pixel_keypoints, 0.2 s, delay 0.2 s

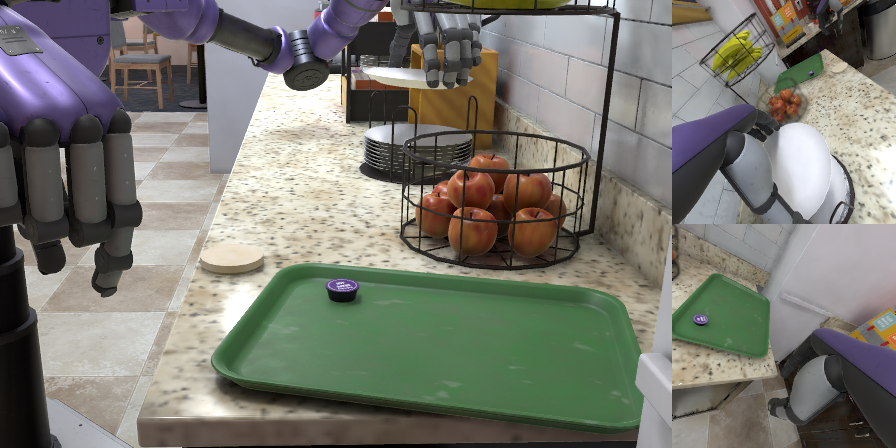R -247 34 711, -1 95 32, 80 20 -56, 33, tips 26 41 218, 26 124 220, 11 76 130, -17 70 116, -37 68 105. L 158 -297 1479, -1 96 29, -27 -29 92, 168, tips 26 38 203, 37 -196 210, 7 -200 209, -22 -194 207, -49 -190 174. Camera 382, 1 -95 -32

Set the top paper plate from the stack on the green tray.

R228368500t500500500i500500500m500500499r500500499l501500500 L554176462543266466564281459t500498501i500501500m500501500r500500500l500500500
